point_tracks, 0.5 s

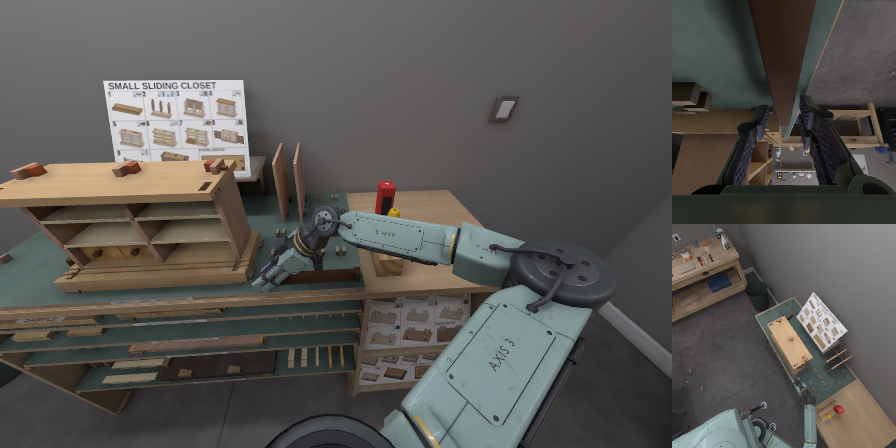R -185 138 587, -71 58 39, 6 60 -80, 38. Base. Camera 510, 0 -80 -60
0: (294.0, 251.2, 0.541)
1: (266.5, 267.3, 0.610)
2: (262.4, 284.9, 0.564)
base: (0.000, 0.000, 0.000)

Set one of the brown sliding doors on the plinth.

0: (312.2, 235.9, 0.507)
1: (279.6, 254.6, 0.573)
2: (278.2, 271.3, 0.534)
